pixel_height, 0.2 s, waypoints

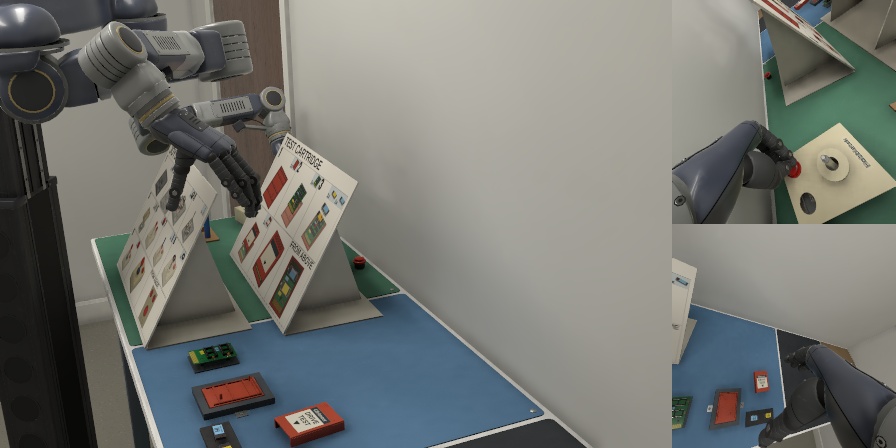R -184 344 1068, 0 100 0, 99 0 -15, 96, tips 15 -12 123, 21 106 124, 4 106 125, -13 107 122, -28 104 102. L -144 601 1902, -7 100 5, -56 -8 83, 0, tips 15 -47 122, 25 -47 124, 5 -47 123, -10 -41 57, -22 -41 52. Base. Camera 666, -1 34 94, 100 4 0

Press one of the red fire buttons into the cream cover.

R212202322500500500500t500500500 L285191077500500500500t503479489i495510495m500510494r499499500l500499499 B500500500
